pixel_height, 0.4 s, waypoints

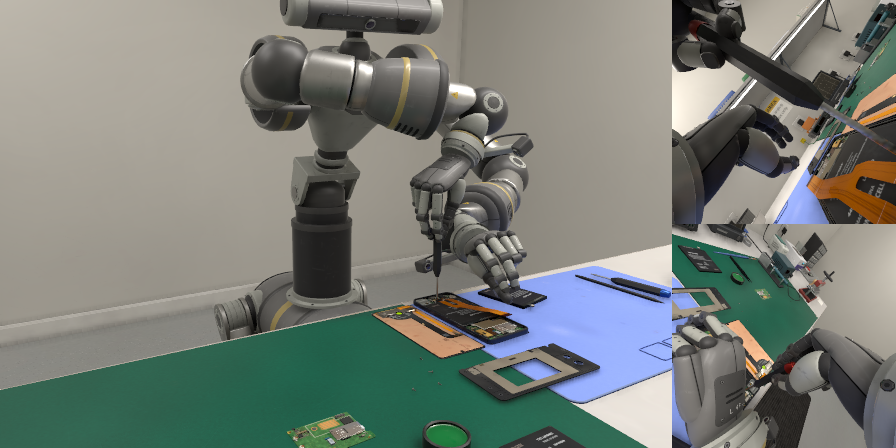R 149 184 739, -7 100 -2, -75 -7 -66, 2, tips 13 32 104, 20 47 106, 5 46 106, -8 36 47, -19 35 43. L 226 242 657, 30 57 -76, 15 77 63, 19, tips 13 -24 104, 20 -55 105, 6 -55 105, -8 -34 56, -18 -32 50. Camera 298, 0 23 97, 100 0 0

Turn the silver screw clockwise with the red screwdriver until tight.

R436231115499409499498t501511496i499492497m500495498r500500500l500500500 L506289055500500500501t500501500i501500500m500500500r500500500l500500500
